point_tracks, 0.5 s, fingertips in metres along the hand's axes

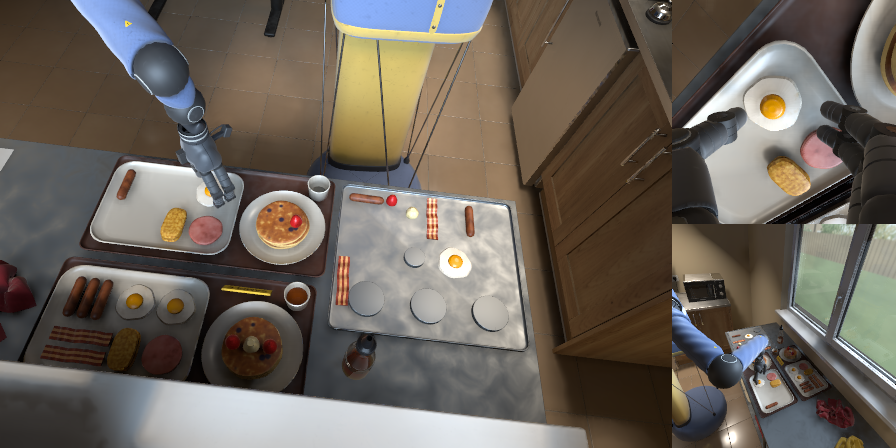R -309 -97 1048, -6 51 86, 64 68 -36, 82, tips 0 -54 177, 15 50 178, -15 51 178. Base. Camera 938, 7 -50 -86
0: (199.7, 152.0, 0.946)
1: (199.3, 170.9, 1.067)
2: (221.1, 197.4, 1.030)
3 thumb: (0.000, -0.054, 0.177)
4 index: (0.015, 0.050, 0.178)
5 middle: (-0.015, 0.051, 0.178)
base: (0.000, 0.000, 0.000)

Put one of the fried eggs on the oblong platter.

0: (199.8, 159.0, 0.984)
1: (202.8, 180.7, 1.099)
2: (216.8, 197.8, 1.074)
3 thumb: (0.000, -0.034, 0.159)
4 index: (0.015, 0.036, 0.162)
5 middle: (-0.015, 0.036, 0.162)
